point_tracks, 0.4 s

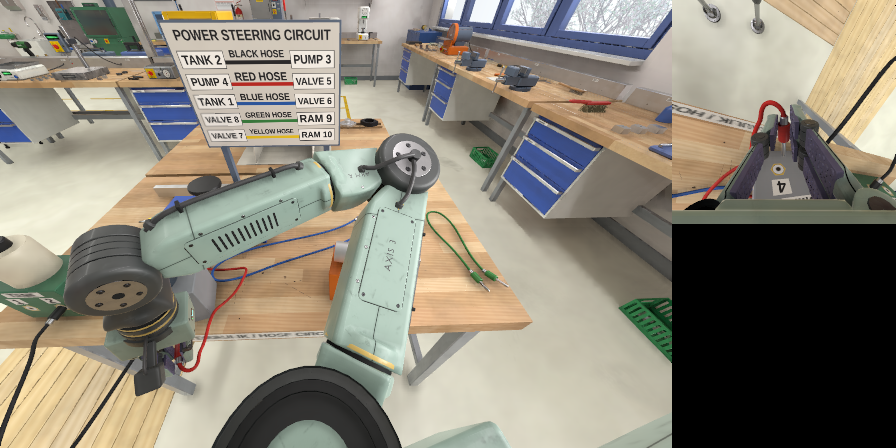R -273 228 387, -20 74 64, -88 14 -45, 15. Base. Head -16 44. Camera 500, 0 -72 -69
0: (155.2, 323.3, 0.311)
1: (188.5, 351.0, 0.395)
2: (164.6, 359.1, 0.379)
base: (0.000, 0.000, 0.000)
head: (-0.281, 0.768)

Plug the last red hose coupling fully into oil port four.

0: (159.9, 323.0, 0.326)
1: (188.9, 350.0, 0.409)
2: (170.6, 354.9, 0.398)
